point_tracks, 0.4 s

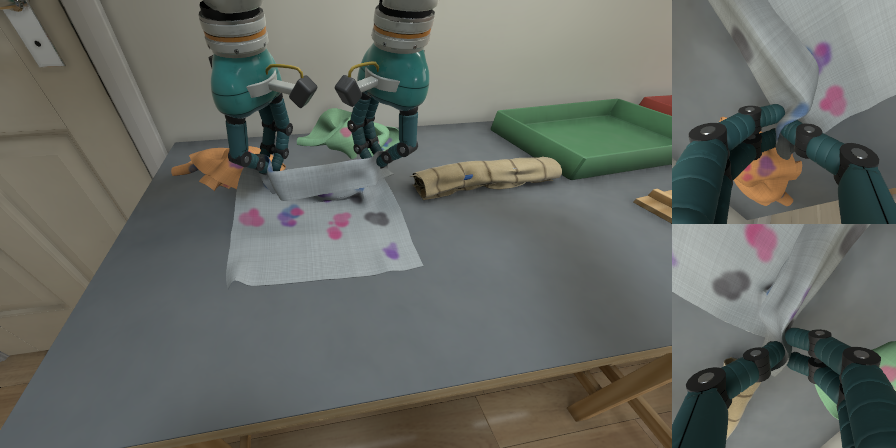R 63 -100 409, -3 63 77, -69 -57 44, 0, tips 0 -8 143, 12 9 146, -12 9 145. L -100 -86 393, -2 63 77, -45 69 -57, 0, tips 0 5 143, 12 -7 145, -12 -7 145. Base. Head -8 42. Camera 269, 0 -74 -67
0: (393.2, 69.1, 0.316)
1: (382.9, 158.5, 0.405)
2: (372.6, 152.2, 0.413)
3: (0.000, -0.008, 0.143)
4: (0.012, 0.009, 0.146)
5: (-0.012, 0.009, 0.145)
10: (244.6, 73.8, 0.300)
11: (260.1, 166.6, 0.387)
12: (268.4, 158.7, 0.399)
13: (0.000, 0.005, 0.143)
14: (0.012, -0.007, 0.145)
15: (-0.012, -0.007, 0.145)
base: (0.000, 0.000, 0.000)
head: (-0.138, 0.732)

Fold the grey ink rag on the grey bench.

0: (390.8, 83.1, 0.328)
1: (379.9, 163.8, 0.422)
2: (370.2, 157.1, 0.430)
3: (0.000, 0.008, 0.135)
4: (0.012, -0.005, 0.139)
5: (-0.012, -0.003, 0.140)
10: (247.4, 88.6, 0.314)
11: (261.9, 171.7, 0.406)
12: (269.8, 163.5, 0.416)
13: (0.000, -0.008, 0.135)
14: (0.012, 0.005, 0.139)
15: (-0.012, 0.004, 0.139)
